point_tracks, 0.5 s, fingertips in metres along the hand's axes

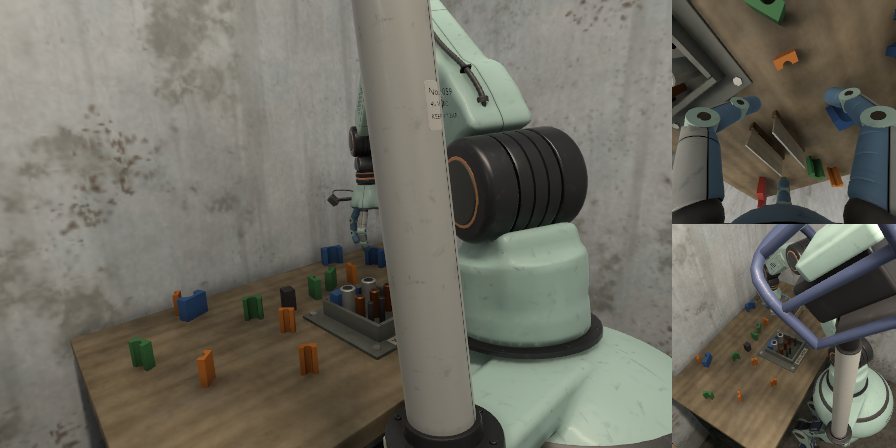R 89 45 1027, 7 97 22, 39 -23 89, 120, tips 0 -37 147, 49 28 146, -96 55 128. Base. Camera 397, -6 -97 -24
0: (367.8, 194.0, 1.001)
1: (360.8, 248.8, 0.965)
2: (378.3, 234.0, 1.090)
3 thumb: (0.000, -0.037, 0.147)
4 index: (0.049, 0.028, 0.146)
5 middle: (-0.096, 0.055, 0.128)
base: (0.000, 0.000, 0.000)

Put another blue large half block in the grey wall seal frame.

0: (380.8, 191.0, 1.108)
1: (388.9, 240.0, 1.069)
2: (376.3, 227.6, 1.203)
5 middle: (-0.098, 0.056, 0.126)
